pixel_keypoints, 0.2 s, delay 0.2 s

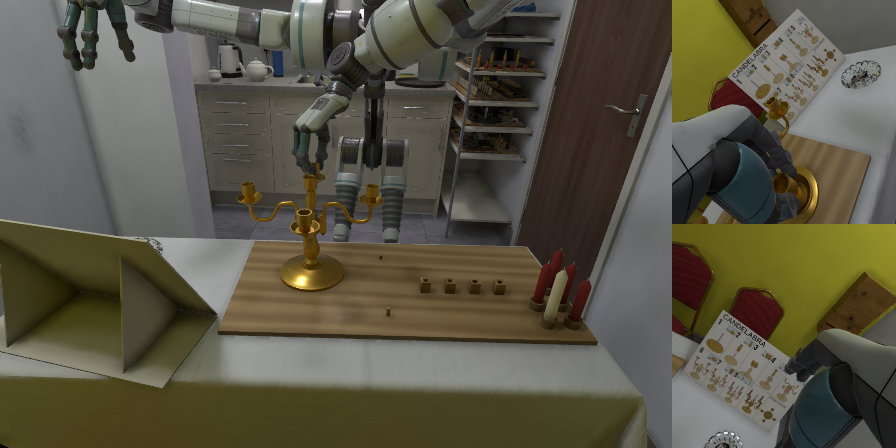R -470 -345 835, -1 89 46, -16 45 -88, 119, tips 21 -14 152, 30 130 154, 6 130 155. L -54 -146 997, 0 91 42, 61 -33 72, 17, tips 22 -39 152, 34 -75 154, 9 -77 154. Base. Camera 565, 1 -89 -46

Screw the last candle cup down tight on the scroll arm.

R258151499293245500250254500i500500500m500500500 L477336499482410488473411511t502476491i498512496m500512495 B500500500
